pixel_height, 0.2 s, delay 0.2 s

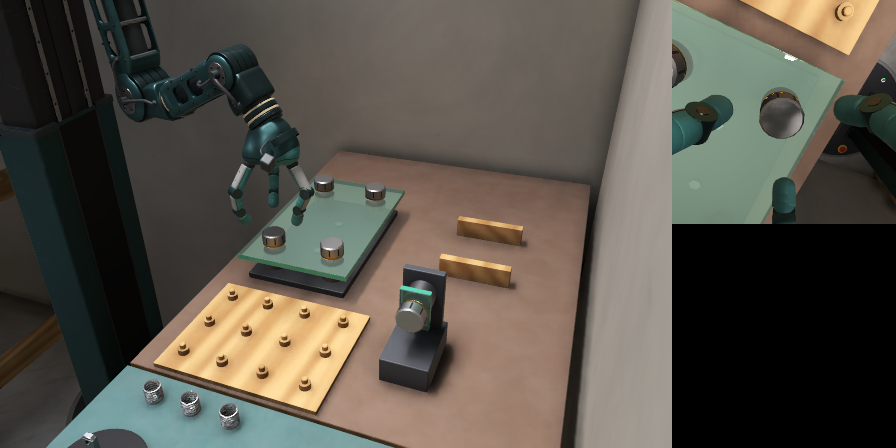R -124 499 901, -7 99 -8, -88 -2 47, 78, tips 0 -48 152, 41 23 153, -41 23 153. Base. Camera 619, -2 51 86, 100 3 0

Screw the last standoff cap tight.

R269187165500500500502t500499500i501500500m499500500 B500500500
